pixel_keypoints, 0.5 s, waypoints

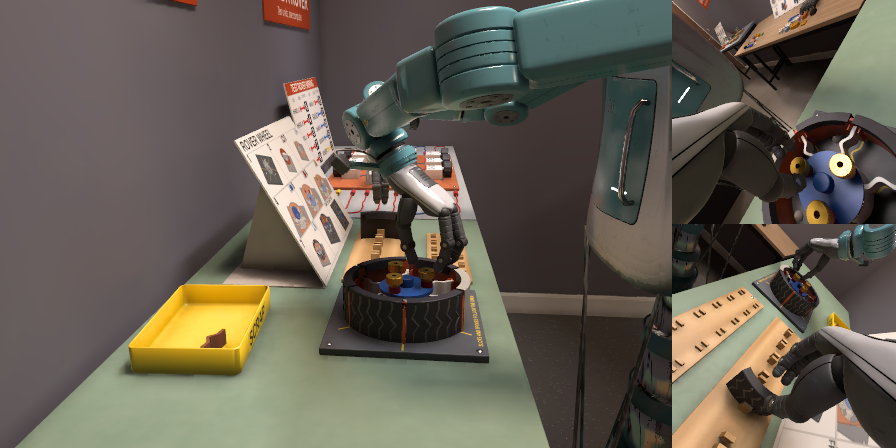R 99 -62 1277, 2 96 27, -14 27 -95, 24, tips 15 27 125, 24 66 125, 7 66 125. L 136 51 875, 2 96 28, -83 -14 54, 30, tips 16 -24 124, 24 -69 126, 6 -69 125. Base. Camera 387, -2 -96 -27

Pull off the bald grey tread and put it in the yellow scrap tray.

R544374500545453497543459502t500500500i500500500m500500500 L599421495582542470612537519t499500500i500501500m500500500 B500500500
